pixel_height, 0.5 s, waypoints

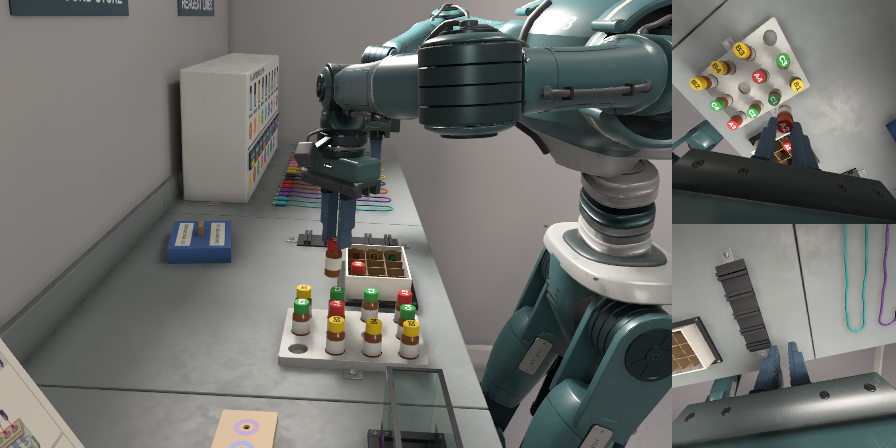R 92 288 1206, 1 100 0, 2 -1 100, 13. L 16 297 815, 0 100 0, -70 0 71, 20. Base. Camera 426, 2 32 95, 100 -5 0

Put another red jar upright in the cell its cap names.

R373167138 L360215126500500500480
